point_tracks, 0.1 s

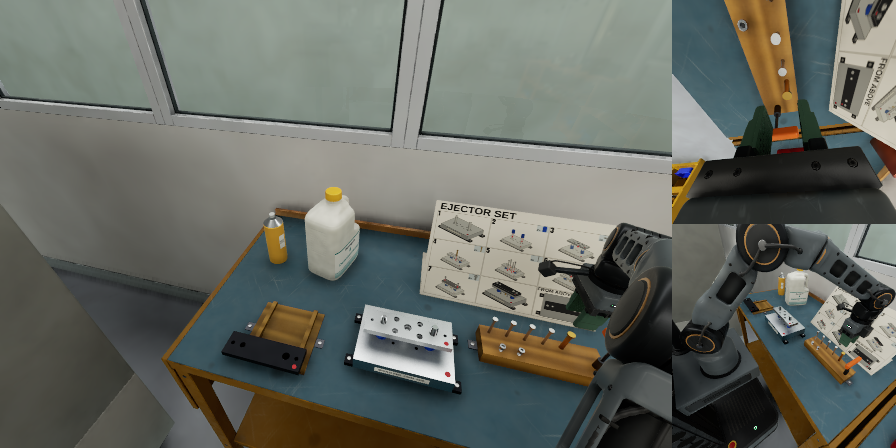R 522 193 626, 0 81 59, 26 -57 78, 34. Base. Camera 687, 0 -81 -59
0: (613.0, 274.1, 0.555)
1: (586.3, 324.5, 0.605)
2: (576.4, 303.9, 0.647)
base: (0.000, 0.000, 0.000)

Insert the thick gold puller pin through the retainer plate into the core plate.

0: (615.5, 279.7, 0.564)
1: (589.3, 328.9, 0.614)
2: (579.4, 308.2, 0.656)
